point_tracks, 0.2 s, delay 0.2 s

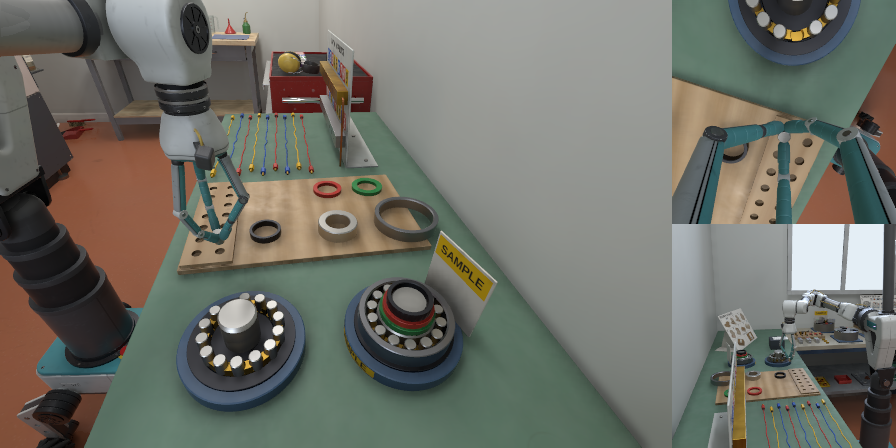R -196 15 513, -4 80 61, -100 -4 -1, 10, tips 0 -7 200, 6 3 200, -18 10 201. Base. Camera 1270, 3 -80 -60
0: (200.8, 166.8, 0.441)
1: (226.1, 232.3, 0.513)
2: (208.3, 231.6, 0.513)
3: (0.000, -0.007, 0.200)
4: (0.006, 0.003, 0.200)
5: (-0.018, 0.010, 0.201)
base: (0.000, 0.000, 0.000)

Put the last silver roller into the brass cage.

0: (207.2, 213.7, 0.365)
1: (232.3, 282.6, 0.438)
2: (217.9, 282.9, 0.437)
3: (0.000, -0.004, 0.200)
4: (0.000, 0.002, 0.198)
5: (-0.010, 0.006, 0.198)
